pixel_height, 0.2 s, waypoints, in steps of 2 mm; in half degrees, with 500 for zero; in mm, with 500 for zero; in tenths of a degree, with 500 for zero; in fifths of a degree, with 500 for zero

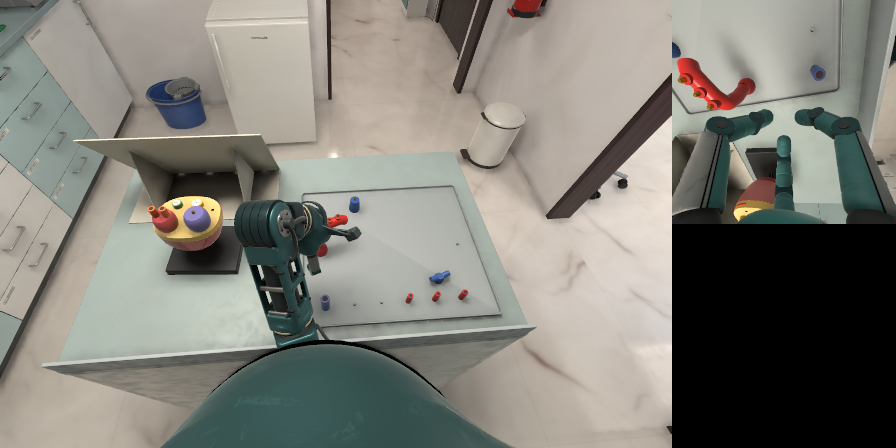R -61 590 340, -2 99 10, -61 7 -79, 31, tips 0 -24 153, 21 12 152, -21 12 152. Base. Head -5 54. Camera 1602, 0 81 58, 100 0 0

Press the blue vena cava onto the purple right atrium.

R318277489492502498500t500500500i500500500m500500500 B500500500 E501500
